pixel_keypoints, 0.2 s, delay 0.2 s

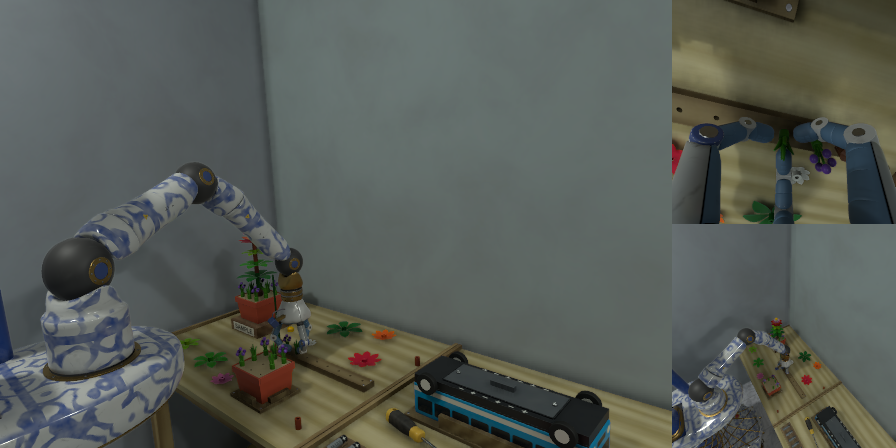R -107 346 1322, 7 98 18, -50 -12 86, 25, tips 0 -21 132, 18 10 133, -17 10 133. Base. Camera 599, -6 -98 -18

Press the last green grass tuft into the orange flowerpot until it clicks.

R456626501463692505458685497t500505500i494496500m505497500 B500500500
